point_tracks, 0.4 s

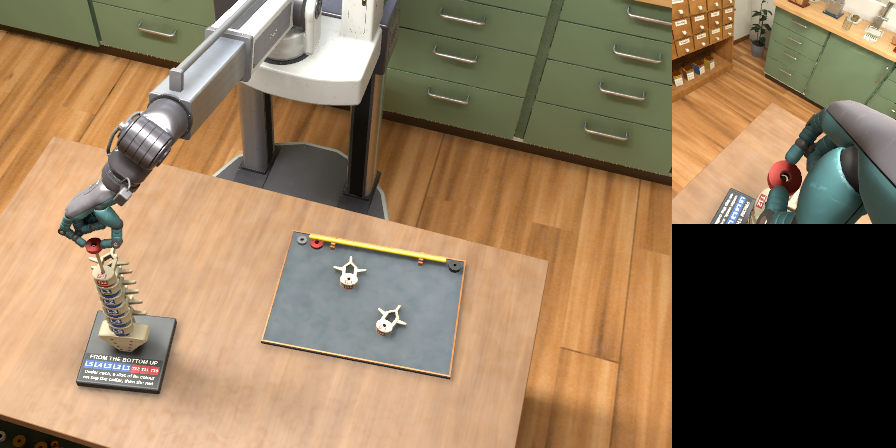R -419 42 1508, 2 85 52, -99 -5 11, 8, tips 18 28 104, 17 68 105, 7 32 73, -8 29 66, -17 31 58. Base. Camera 1615, 3 -60 -80
0: (82.5, 187.0, 1.445)
1: (101.7, 247.7, 1.507)
2: (86.5, 246.9, 1.510)
3: (0.018, 0.028, 0.104)
4: (0.017, 0.068, 0.105)
5: (0.007, 0.032, 0.073)
6: (-0.008, 0.029, 0.066)
7: (-0.017, 0.031, 0.058)
base: (0.000, 0.000, 0.000)

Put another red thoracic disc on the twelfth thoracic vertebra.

0: (85.7, 196.3, 1.465)
1: (102.5, 255.7, 1.527)
2: (91.6, 255.1, 1.529)
3: (0.017, 0.030, 0.102)
4: (0.018, 0.064, 0.104)
6: (-0.009, 0.029, 0.064)
7: (-0.016, 0.031, 0.060)
